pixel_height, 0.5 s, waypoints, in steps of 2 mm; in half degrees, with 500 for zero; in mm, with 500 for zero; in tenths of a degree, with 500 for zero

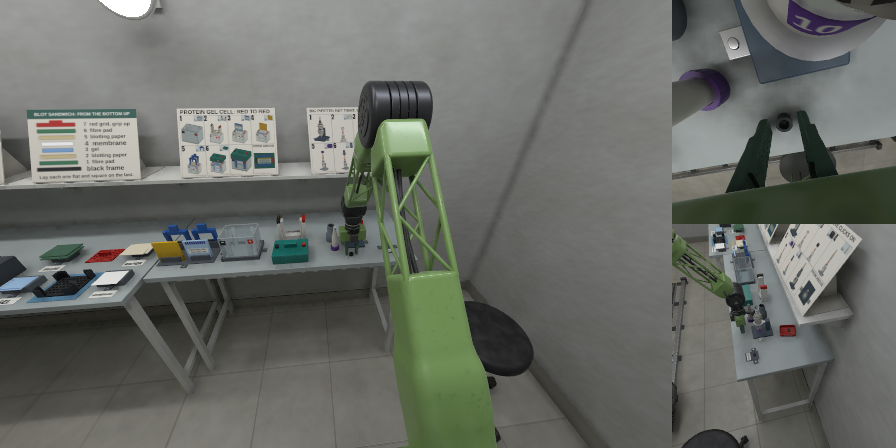R 70 640 801, 0 100 -1, 99 0 14, 33. Base. Camera 1447, 0 52 86, 100 0 0

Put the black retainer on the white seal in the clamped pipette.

R350254400500500500500 B500500500
